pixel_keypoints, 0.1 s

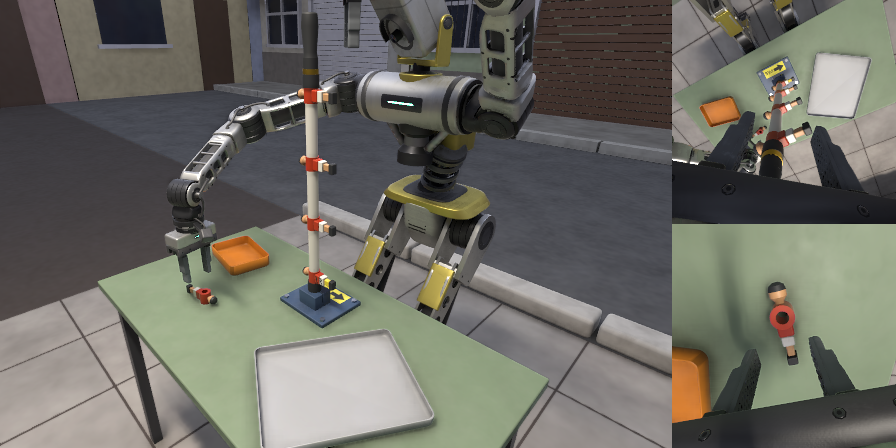R -345 120 1016, 0 91 41, -56 34 -76, 50. L 29 -347 776, 0 91 41, 9 41 -91, 58. Base. Camera 1224, 1 -91 -41

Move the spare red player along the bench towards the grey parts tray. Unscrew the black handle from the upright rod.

R354505497372563497350581497 L513127500515224500510224500 B500500500
